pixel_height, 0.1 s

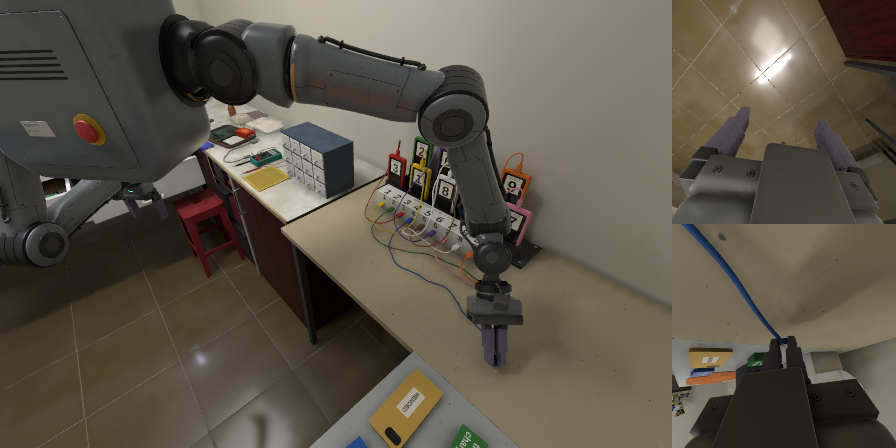R 297 630 330, -3 76 -65, 100 -4 -9, 11. L -662 587 840, 0 100 0, 98 0 -19, 94. Base. Camera 672, -3 62 78, 100 5 0

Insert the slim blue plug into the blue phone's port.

R490334067514508494489 L149213085 B500500500
